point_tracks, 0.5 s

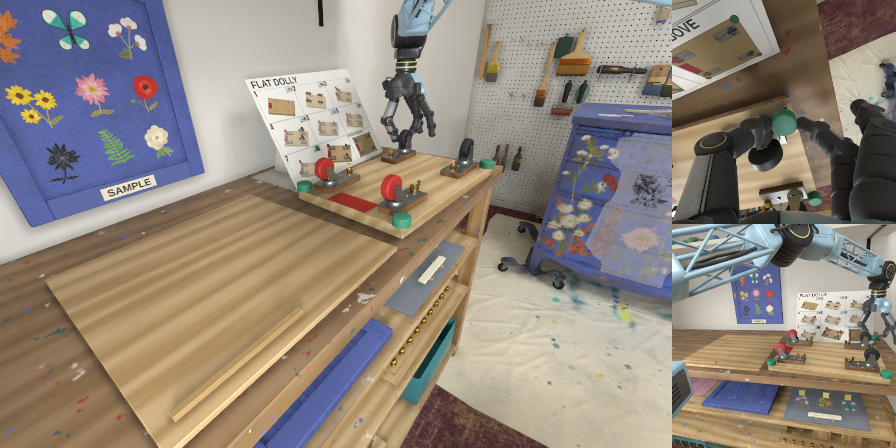R 210 -285 995, 5 88 48, 89 -25 37, 30, tips 0 -27 176, 30 95 176, 0 26 178, -30 94 176. Base. Camera 321, -4 -87 -48
0: (403.6, 91.9, 0.938)
1: (394.9, 133.9, 0.986)
2: (407.8, 131.6, 1.005)
3: (0.000, -0.027, 0.176)
4: (0.030, 0.095, 0.176)
5: (0.000, 0.026, 0.178)
6: (-0.030, 0.094, 0.176)
base: (0.000, 0.000, 0.000)

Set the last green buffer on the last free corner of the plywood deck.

0: (402.4, 95.9, 0.948)
1: (395.7, 137.0, 0.998)
2: (404.8, 135.3, 1.012)
3: (0.000, -0.016, 0.172)
5: (0.000, 0.008, 0.172)
